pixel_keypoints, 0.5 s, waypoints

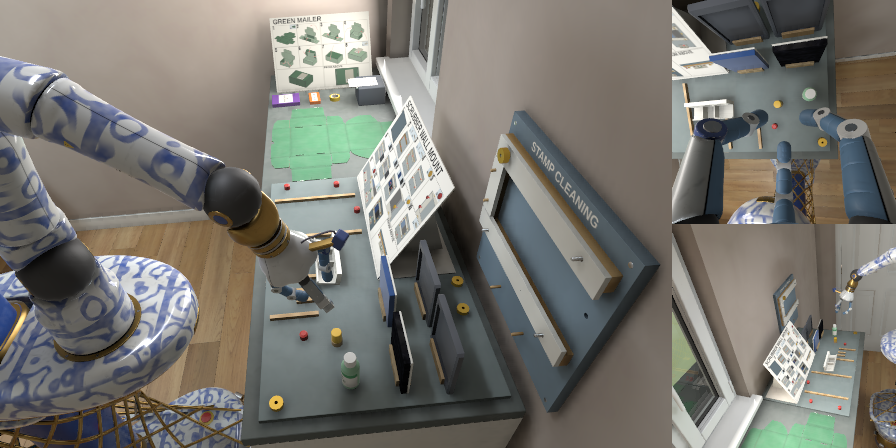R -30 112 704, 40 58 71, -45 80 -40, 42, tips 0 -29 146, 25 14 147, -25 15 147. Base. Camera 801, -4 -74 -67

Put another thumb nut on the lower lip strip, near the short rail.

R424680575449714567426755555i500500500m500501500 B500500500
